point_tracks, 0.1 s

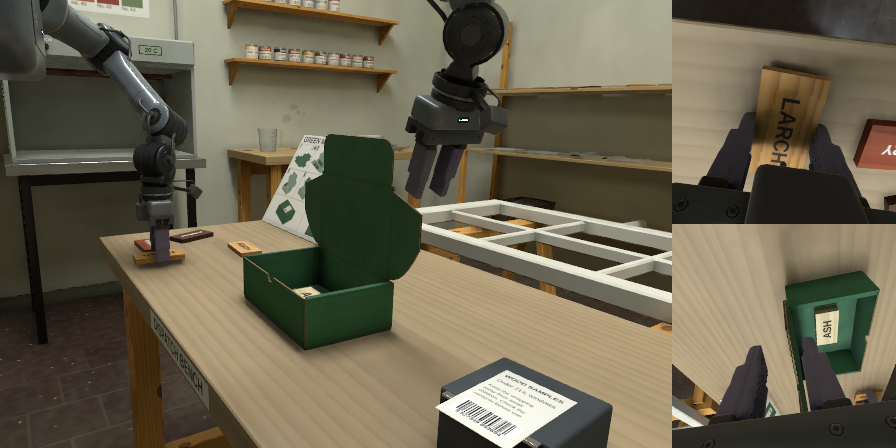R 128 -54 707, -19 85 50, -86 10 -50, 34. L -392 64 1124, -2 98 22, -48 -20 85, 51. Camera 339, 2 -98 -22
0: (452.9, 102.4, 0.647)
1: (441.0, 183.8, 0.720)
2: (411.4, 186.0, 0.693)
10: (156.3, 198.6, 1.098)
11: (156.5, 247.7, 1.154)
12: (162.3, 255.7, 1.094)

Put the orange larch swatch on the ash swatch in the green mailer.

0: (452.5, 102.2, 0.647)
1: (440.6, 183.5, 0.720)
2: (411.1, 185.7, 0.694)
10: (158.0, 181.7, 1.085)
11: (158.0, 232.8, 1.136)
12: (164.2, 238.9, 1.085)
